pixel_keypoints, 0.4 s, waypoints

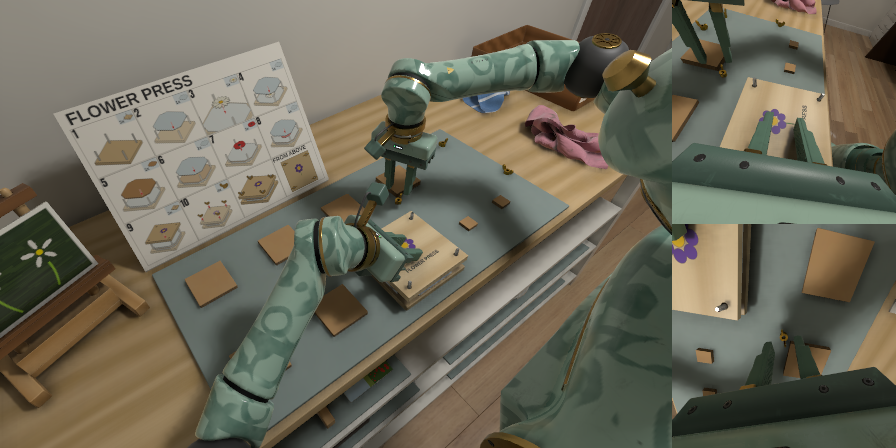R 126 -79 807, 4 69 72, -86 -34 37, 28. L 121 40 688, 66 5 75, 59 58 -56, 30. Base. Camera 595, -3 -69 -73

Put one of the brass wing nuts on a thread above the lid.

R567382530572461526551449526 L527536507579550507559523507 B500500500
